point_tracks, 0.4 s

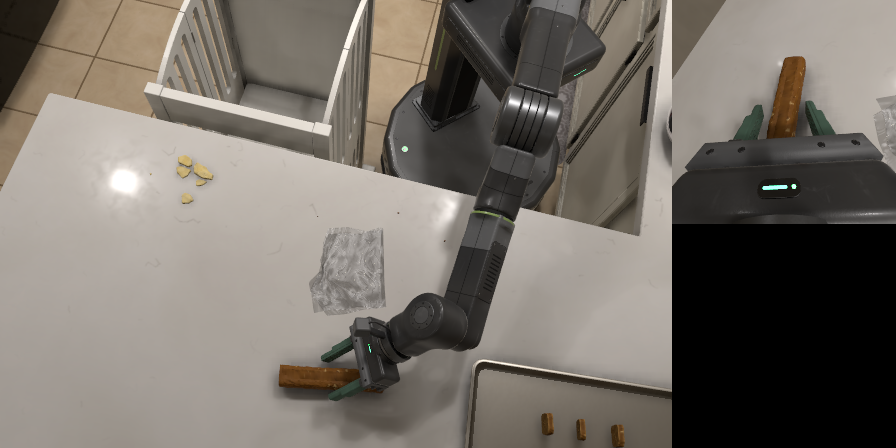R -5 265 1162, -72 50 48, -19 -81 55, 61. Camera 1212, -1 -36 -93
0: (384.2, 346.6, 1.105)
1: (336.7, 397.0, 1.140)
2: (327.9, 353.6, 1.185)

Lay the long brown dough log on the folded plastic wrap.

0: (383.8, 346.7, 1.107)
1: (334.7, 388.6, 1.151)
2: (329.2, 361.4, 1.179)
